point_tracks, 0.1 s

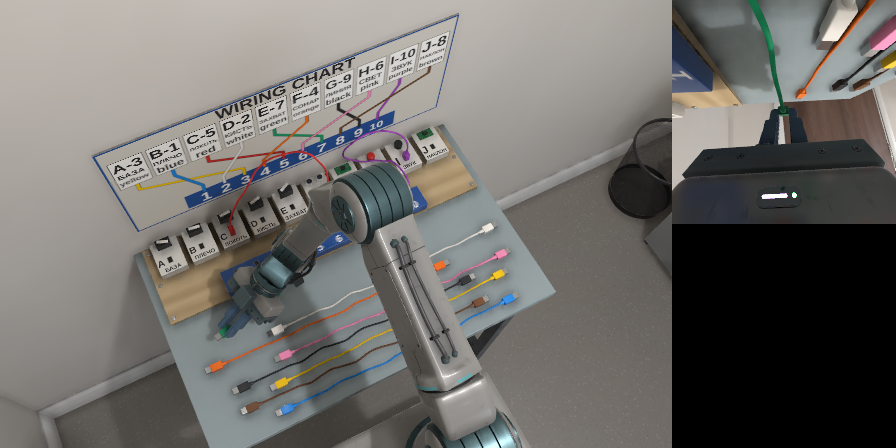R -216 207 1337, -61 71 34, 61 70 -36, 14. Base. Camera 1358, 1 -43 -90
0: (261.8, 285.7, 1.296)
1: (222.6, 320.0, 1.343)
2: (231.9, 332.8, 1.331)
base: (0.000, 0.000, 0.000)

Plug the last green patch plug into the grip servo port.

0: (253.4, 273.7, 1.236)
1: (222.6, 312.9, 1.296)
2: (228.0, 320.6, 1.287)
base: (0.000, 0.000, 0.001)
